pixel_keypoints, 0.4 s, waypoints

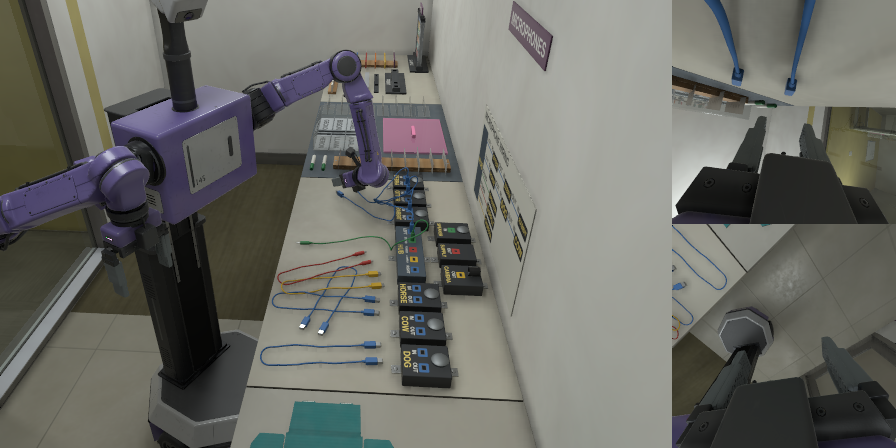R -359 93 1003, 0 84 54, -53 46 -71, 94. L 20 -153 1867, -48 3 88, -83 30 -46, 45. Base. Camera 951, 0 -84 -54

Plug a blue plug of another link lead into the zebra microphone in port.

R295492500 L523447515499454516510448512 B500500500
